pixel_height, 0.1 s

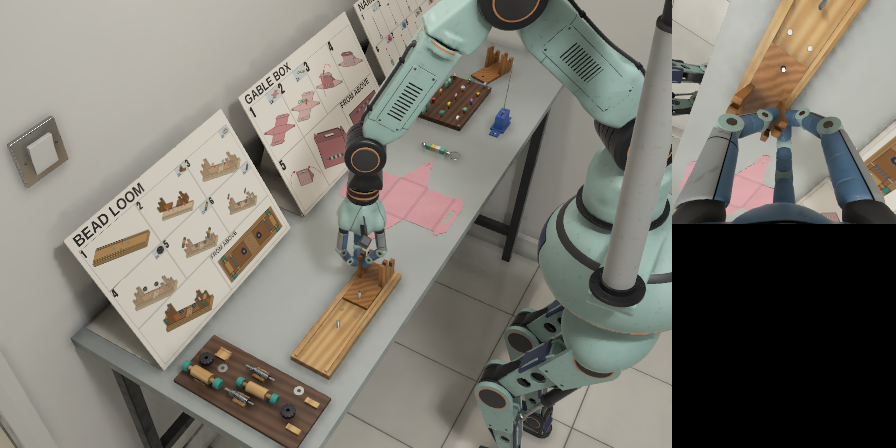R 42 999 907, -3 99 -13, -88 3 47, 3, tips 0 -14 146, 6 4 145, -7 4 145. Base. Camera 1070, 0 71 71, 100 0 0

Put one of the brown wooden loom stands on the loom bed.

R358258068498500501501t500521488i493484492m507486492
